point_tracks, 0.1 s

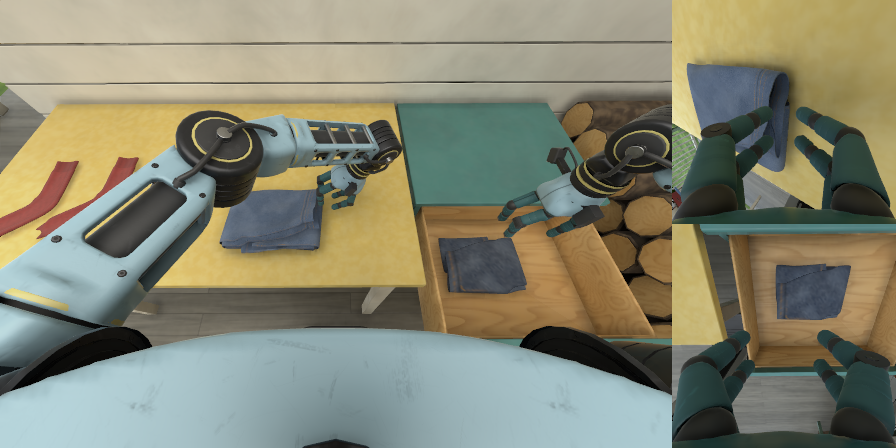R 390 0 488, 0 47 88, 100 -1 0, 69, tips 19 -43 131, 19 43 131, -19 42 131, -19 -42 131. L -19 -70 650, -49 41 77, 87 23 44, 23, tips 18 20 131, 19 -20 131, -19 -20 131, -19 20 131. Base. Head 0 62. Camera 1402, 0 -47 -88
0: (580.8, 187.7, 0.382)
1: (505.6, 223.2, 0.488)
2: (549.8, 223.0, 0.488)
3: (0.019, -0.043, 0.131)
4: (0.019, 0.043, 0.131)
5: (-0.019, 0.042, 0.131)
6: (-0.019, -0.042, 0.131)
10: (352.1, 171.8, 0.558)
11: (334.8, 199.4, 0.660)
12: (320.6, 195.0, 0.641)
13: (0.018, 0.020, 0.131)
14: (0.019, -0.020, 0.131)
15: (-0.019, -0.020, 0.131)
16: (-0.019, 0.020, 0.131)
base: (0.000, 0.000, 0.000)
head: (-0.001, 1.082)

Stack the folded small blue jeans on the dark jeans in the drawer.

0: (580.8, 187.7, 0.382)
1: (505.5, 223.2, 0.488)
2: (549.9, 223.0, 0.488)
6: (-0.019, -0.043, 0.131)
10: (352.6, 170.6, 0.554)
11: (338.1, 199.2, 0.657)
12: (323.4, 195.3, 0.641)
13: (0.019, 0.020, 0.132)
